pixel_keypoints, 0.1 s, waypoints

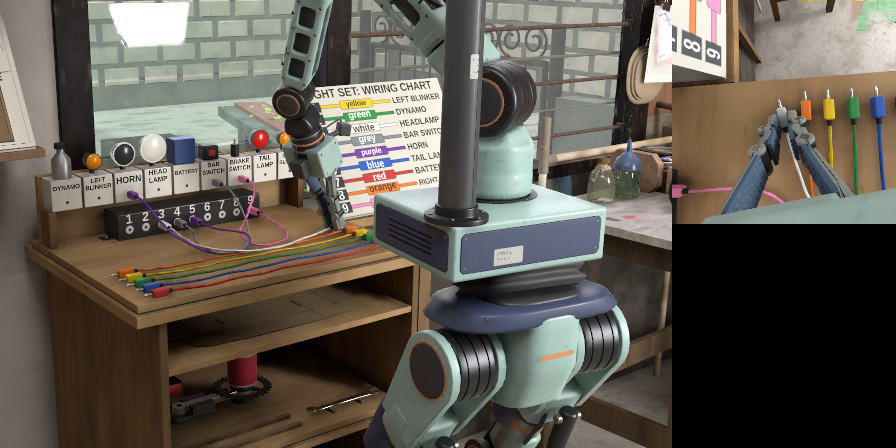R -6 -11 1917, 25 80 55, 76 19 -63, 12. Camera 530, 1 -97 -26

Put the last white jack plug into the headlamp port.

R479390493491464492499467496
